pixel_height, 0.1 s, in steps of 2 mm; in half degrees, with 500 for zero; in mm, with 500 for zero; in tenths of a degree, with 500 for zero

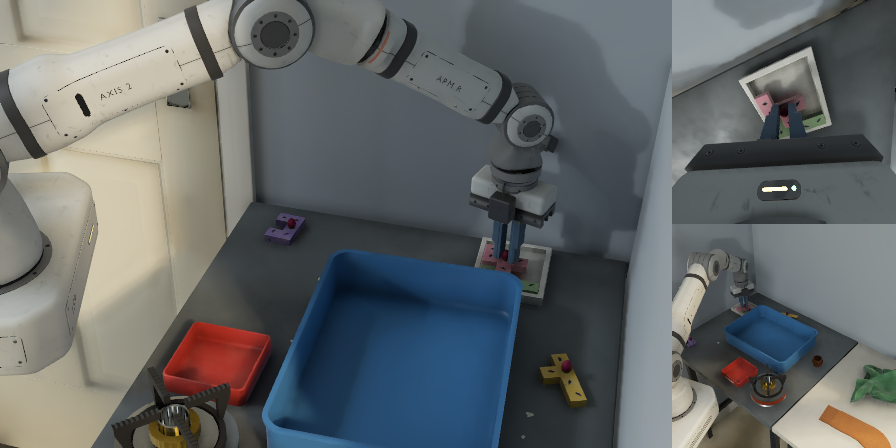R 249 853 1170, 1 100 0, 83 -1 -56, 12. Base. Camera 1672, 0 57 82, 100 0 0

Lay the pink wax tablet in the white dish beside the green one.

R505253407500500500497 B500500500
